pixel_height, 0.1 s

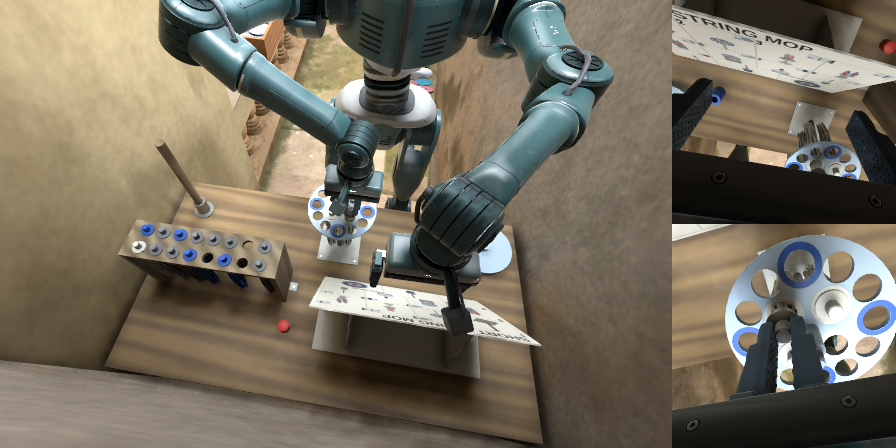R 43 593 369, 0 100 2, -99 0 17, 12. L 128 468 152, 1 100 0, -99 1 14, 110. Base. Camera 841, 1 87 49, 100 -2 0

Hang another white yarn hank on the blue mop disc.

R350209243500500500488 L412283373 B500500500
